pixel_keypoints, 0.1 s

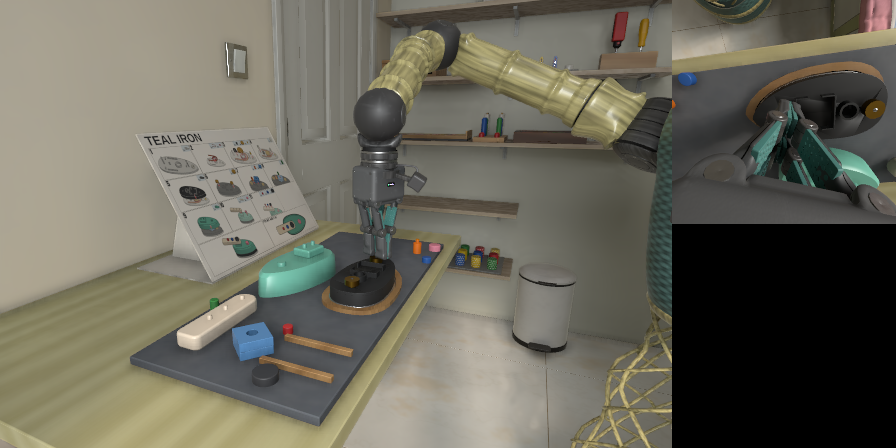R 75 42 759, 1 97 25, -75 17 -64, 0. Camera 306, 0 -97 -25

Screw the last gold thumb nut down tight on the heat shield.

R541436501542531504538536497
